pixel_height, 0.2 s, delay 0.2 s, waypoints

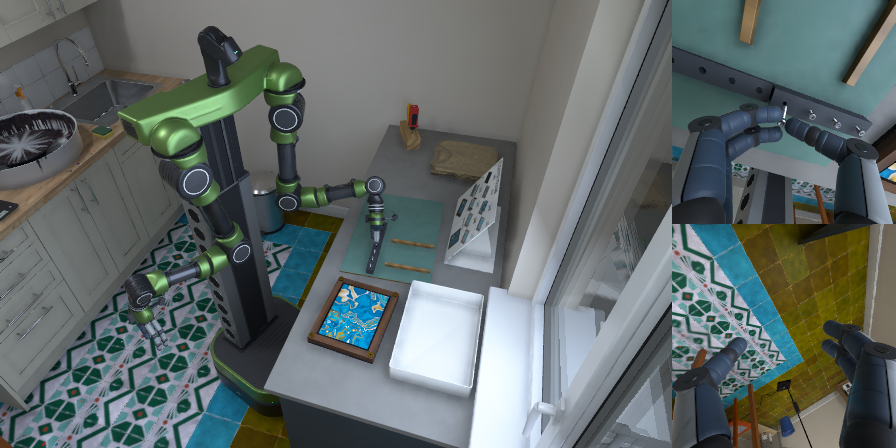R -663 1366 947, 17 94 -30, 75 -32 -58, 84, tips 0 -51 146, 12 50 147, -12 50 147. L 114 1372 1411, 0 100 0, -1 0 -100, 2, tips 0 10 130, 12 -10 131, -12 -8 130. Base. Camera 1443, -2 67 74, 100 3 0

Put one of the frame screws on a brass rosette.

R153339076500499500501t500500500i500500500m500500500 L375238076500500500499t500499500i500501499m500500500 B500500500
